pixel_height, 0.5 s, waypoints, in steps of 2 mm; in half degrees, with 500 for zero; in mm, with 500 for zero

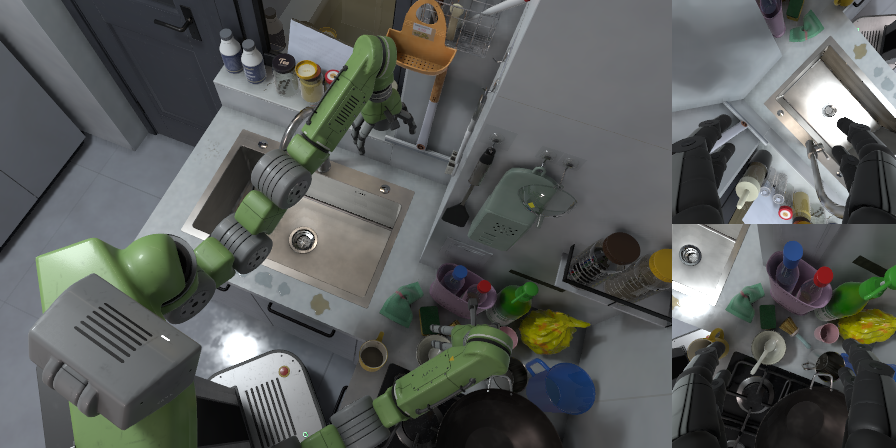R 294 1114 200, 10 95 29, 99 -11 1, 126, tips 18 -74 147, 18 74 147, -18 74 147, -18 -74 147. L 106 951 661, 16 99 -5, -93 13 -35, 118, tips 18 67 147, 18 -67 147, -18 -67 147, -18 67 147. Camera 2217, -1 91 40, 100 1 0

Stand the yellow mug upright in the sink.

R464334552500500500500 L388141618520502493487t500494500i500507500m500507500r500493500
